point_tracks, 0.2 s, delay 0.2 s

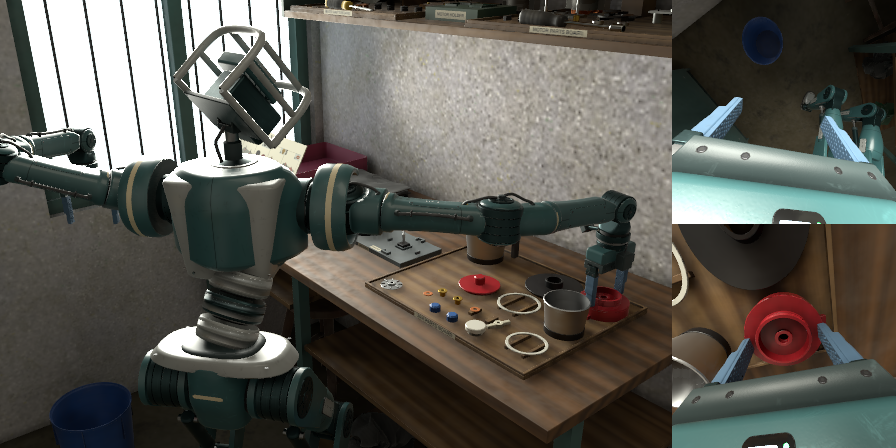R 603 157 1503, 3 93 38, 84 -22 49, 90. L -626 -14 1730, 2 93 37, 100 0 -8, 110. Base. Camera 779, -3 -93 -38
0: (610.8, 244.0, 1.458)
1: (587.9, 299.8, 1.476)
2: (619.4, 286.3, 1.530)
10: (84.7, 173.1, 1.685)
11: (116.8, 217.7, 1.725)
12: (67.9, 217.5, 1.735)
base: (0.000, 0.000, 0.000)

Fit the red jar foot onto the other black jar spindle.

0: (610.8, 244.0, 1.458)
1: (594.4, 297.0, 1.487)
2: (613.3, 289.0, 1.519)
